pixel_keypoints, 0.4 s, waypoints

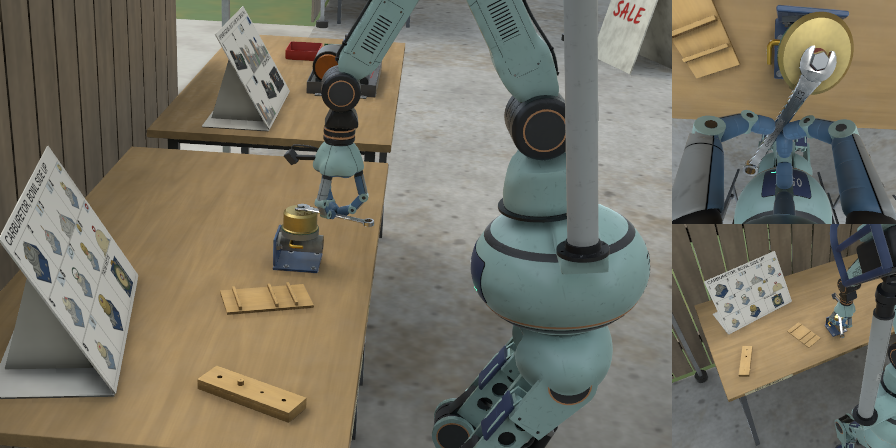R 1 -18 1954, -3 92 39, 53 -31 79, 8, tips 0 -19 133, 6 5 133, -7 5 133. Base. Camera 852, 4 -92 -38

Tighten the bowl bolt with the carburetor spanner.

R497400493491491495498487491t500505497i496496496m504497497 B500500500
